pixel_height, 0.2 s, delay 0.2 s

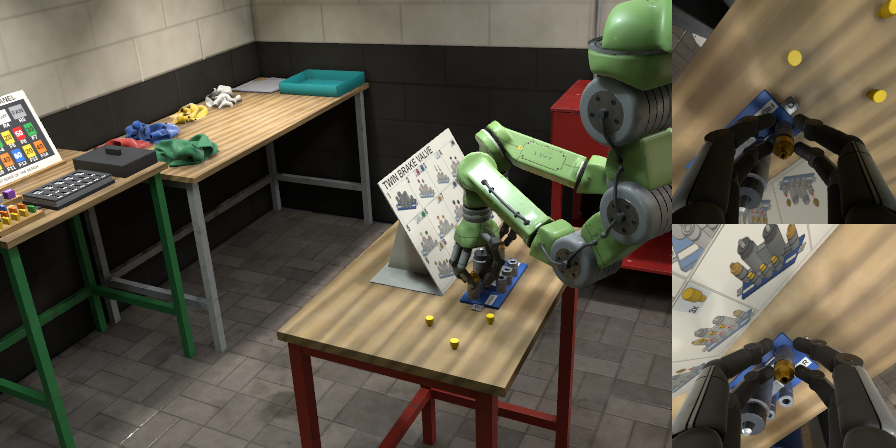R 321 817 1644, 1 100 0, 96 -1 27, 21, tips 18 -19 147, 18 18 147, -18 20 147, -18 -19 147. L 243 817 1457, 0 100 1, -96 0 -28, 19, tips 18 17 147, 18 -17 147, -18 -20 147, -18 20 147. Base. Camera 882, -4 41 91, 100 9 0

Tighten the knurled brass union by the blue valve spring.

R497238066501542500479t500522490i500468484m500467484r500532484 L473278065499542500481t500477489i500533483m500535482r500466483 B500500500
